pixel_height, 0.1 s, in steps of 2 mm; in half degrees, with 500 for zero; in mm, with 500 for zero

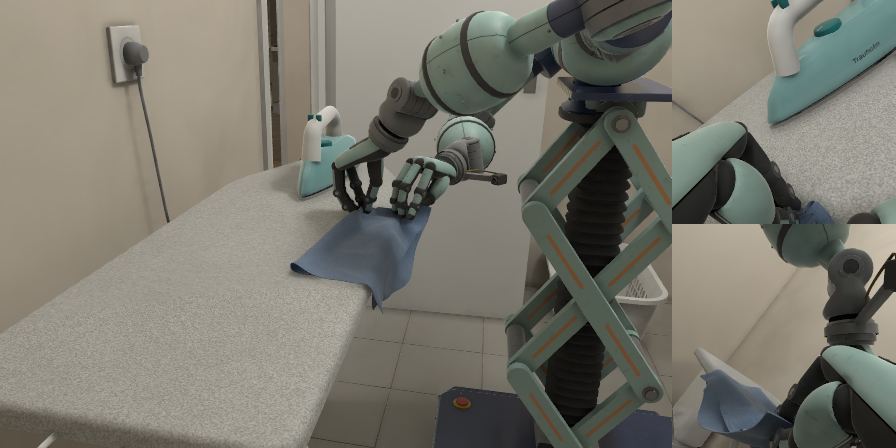R 124 318 947, -49 67 -56, -44 -74 -51, 0, tips 14 39 125, 21 50 125, 3 48 126, -13 47 122. L 43 318 987, 5 100 8, 88 -1 -48, 0, tips 14 -37 125, 21 -48 125, 4 -50 125, -12 -47 122. Camera 1214, 0 34 94, 100 0 0

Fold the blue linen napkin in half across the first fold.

R408200458t502516495i499491496m501495498r500501500 L358191460500500500500t502485495i499507497m500503499r500500500
